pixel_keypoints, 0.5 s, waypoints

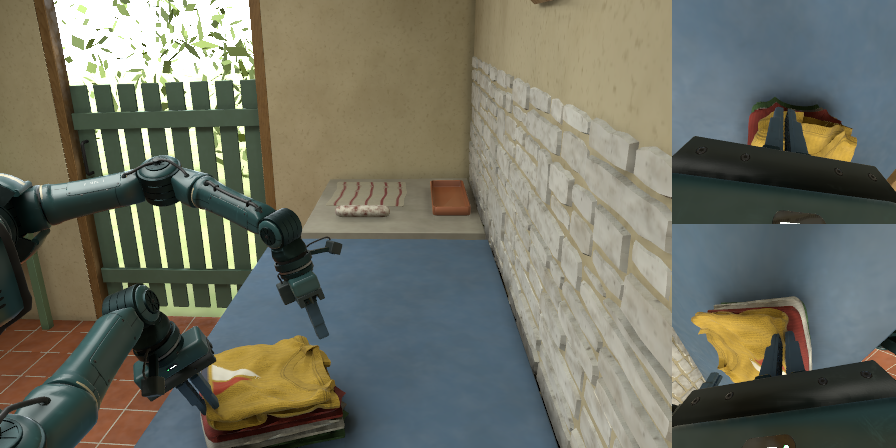R -203 283 901, 41 78 48, -85 52 -12, 7. L -28 199 1066, 34 91 22, 25 14 -96, 4. Base. Camera 1449, -4 -95 -32

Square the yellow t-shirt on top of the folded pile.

R325689497376757497358774496 L461571500486661498483653503 B500500500
